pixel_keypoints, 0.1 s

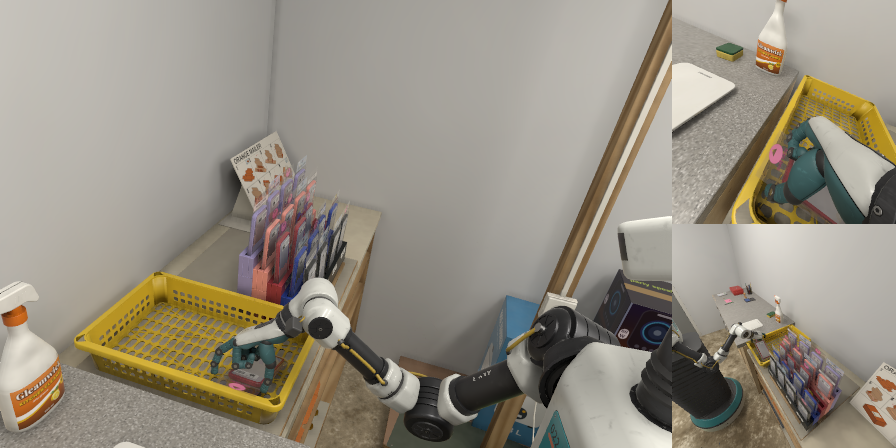R -182 312 899, -23 96 12, -96 -25 12, 58, tips 15 5 124, 21 42 64, 4 115 124, -10 38 59, -21 38 54. Base. Camera 1650, 13 -88 -45

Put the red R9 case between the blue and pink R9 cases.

R418654485427743496390727496t500499500i500500500m500501500r500500500l501500500 B500500500
